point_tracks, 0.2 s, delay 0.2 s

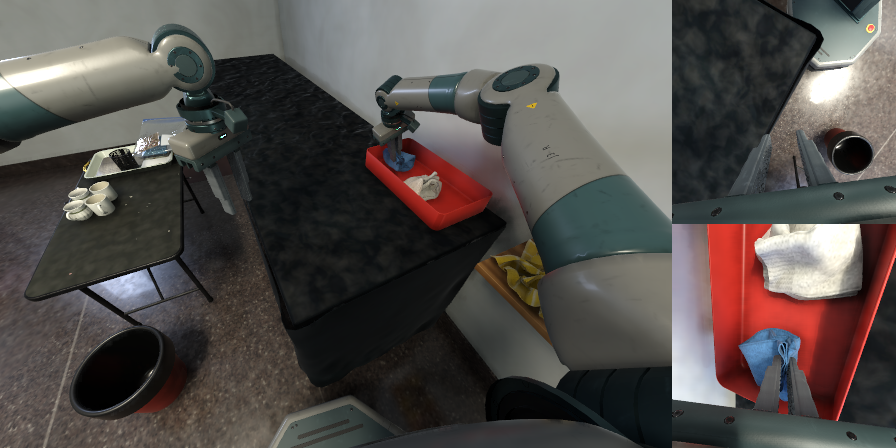R 218 -248 885, 26 41 88, -84 54 -1, 10. L -212 -49 521, 0 69 72, -46 64 -62, 39. Base. Head -14 46. Camera 523, 0 -69 -72
0: (393.0, 130.9, 0.780)
1: (398.0, 153.0, 0.886)
2: (391.1, 157.5, 0.885)
10: (217.6, 149.3, 0.435)
11: (226.8, 208.4, 0.503)
12: (246.2, 192.5, 0.539)
base: (0.000, 0.000, 0.000)
head: (-0.251, 0.799)

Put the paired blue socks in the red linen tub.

0: (389.0, 136.4, 0.792)
1: (393.1, 158.8, 0.897)
2: (387.3, 162.2, 0.896)
